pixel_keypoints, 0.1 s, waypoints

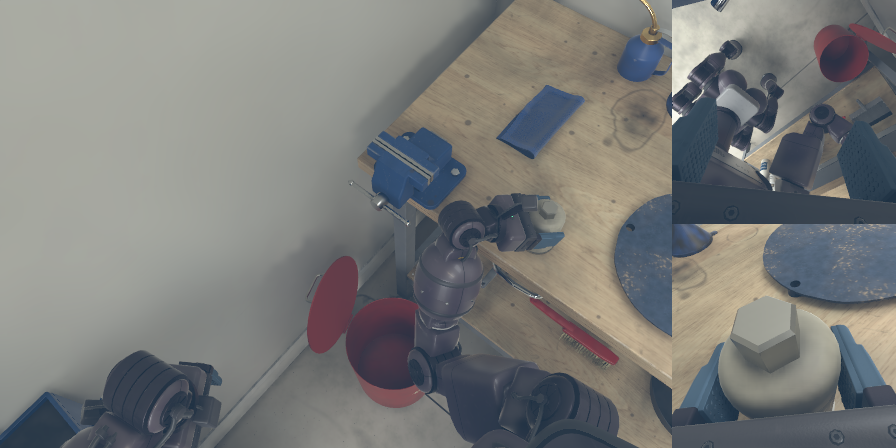R 393 -6 1123, 97 -4 26, 16 86 -48, 67. L -184 258 798, 11 45 88, 12 -89 44, 94. Camera 2023, -11 -45 -89

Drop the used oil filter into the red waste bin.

R639497468692465468706520471 L329763499371725499352855499
